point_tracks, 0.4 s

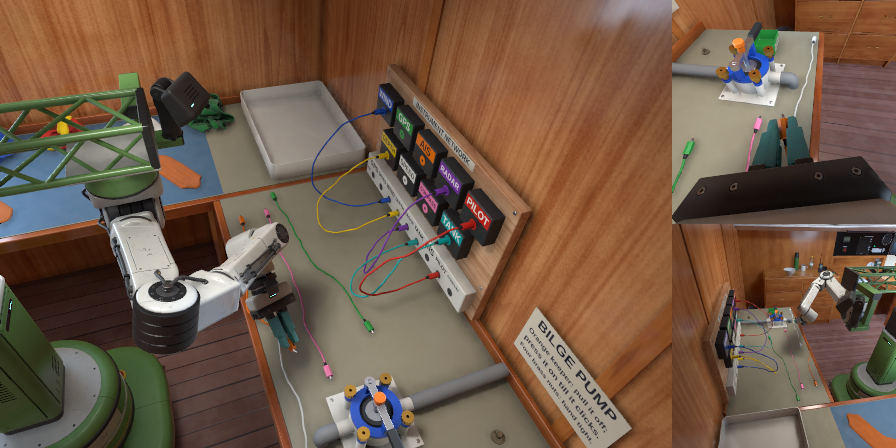R -107 260 1054, 41 91 1, -78 36 -51, 14. Base. Camera 1865, 5 -70 -71
0: (265.4, 290.3, 1.053)
1: (293.6, 335.4, 1.063)
2: (281.2, 342.6, 1.046)
base: (0.000, 0.000, 0.000)

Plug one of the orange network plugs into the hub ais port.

0: (277.0, 261.5, 1.102)
1: (308.2, 301.5, 1.113)
2: (303.0, 306.0, 1.099)
